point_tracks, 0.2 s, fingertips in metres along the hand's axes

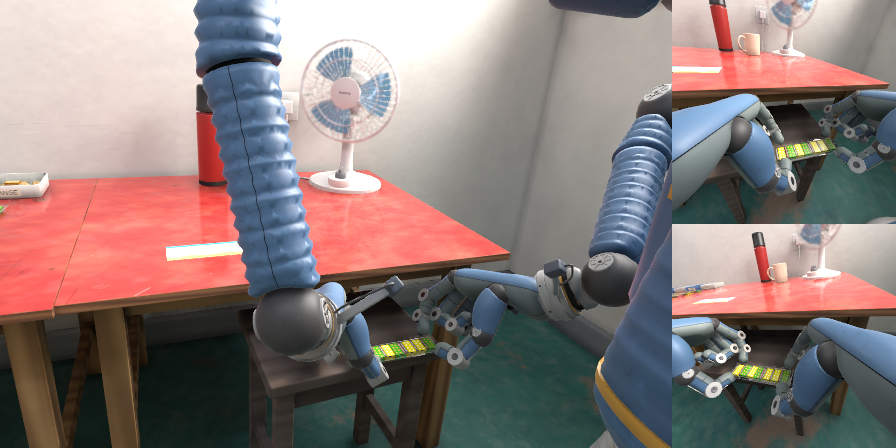R 170 218 830, -66 74 10, -34 -42 84, 19, tips 30 43 176, 31 107 178, 11 70 109, -18 67 98. L 54 226 788, 48 70 54, 34 41 -84, 19, tips 29 -43 177, 31 -107 179, 11 -71 110, -19 -66 97. Camera 926, 6 -94 -35
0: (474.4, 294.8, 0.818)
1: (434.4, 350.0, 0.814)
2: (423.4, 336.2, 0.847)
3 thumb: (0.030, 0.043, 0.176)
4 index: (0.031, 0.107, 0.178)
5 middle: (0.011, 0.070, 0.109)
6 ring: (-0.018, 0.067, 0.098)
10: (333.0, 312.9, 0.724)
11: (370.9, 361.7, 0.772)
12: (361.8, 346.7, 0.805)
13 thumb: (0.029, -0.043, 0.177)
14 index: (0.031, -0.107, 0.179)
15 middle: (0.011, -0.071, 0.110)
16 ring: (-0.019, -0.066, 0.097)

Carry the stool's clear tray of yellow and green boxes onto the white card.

0: (474.4, 294.9, 0.818)
1: (433.9, 349.5, 0.815)
2: (423.6, 336.7, 0.845)
3 thumb: (0.030, 0.046, 0.175)
4 index: (0.031, 0.105, 0.178)
5 middle: (0.010, 0.070, 0.109)
6 ring: (-0.018, 0.066, 0.097)
10: (332.7, 312.9, 0.724)
11: (369.1, 358.6, 0.778)
12: (363.5, 349.5, 0.799)
13 thumb: (0.030, -0.047, 0.175)
14 index: (0.031, -0.104, 0.178)
16 ring: (-0.019, -0.067, 0.097)
